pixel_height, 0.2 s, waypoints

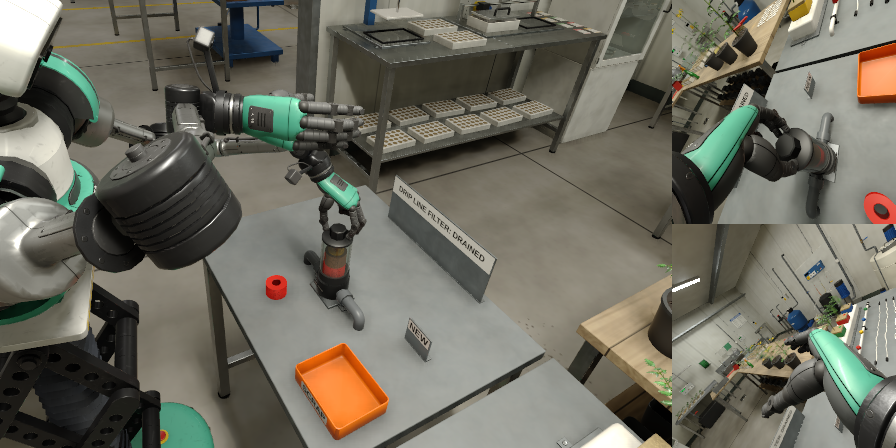R 17 313 712, 77 14 63, 64 -15 -75, 96, tips 15 -12 123, 21 106 124, 4 106 125, -13 107 122, -28 104 102. L 62 701 897, -1 100 0, -94 -1 33, 45, tips 15 -17 125, 24 -76 125, 6 -77 125, -10 -40 65, -22 -40 58. Base. Camera 910, 5 61 79, 100 -8 0

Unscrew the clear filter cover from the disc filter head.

R330106596 L338228209499554499499t500500500i500500500m500500500r500499501l501500501 B500500500
